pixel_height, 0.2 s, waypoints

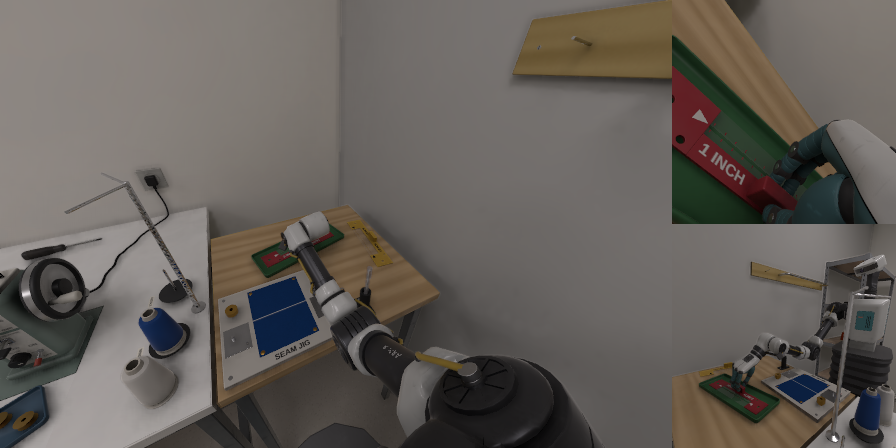R -129 553 651, 4 96 26, -62 -18 76, 12, tips 16 32 124, 24 58 125, 6 59 125, -10 43 56, -22 42 51. Base. Head -38 35. Camera 566, 0 58 82, 100 0 0

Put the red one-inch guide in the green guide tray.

R301242019500500500506t500496500i500504500m500504500r500500500l500500500 B500500500
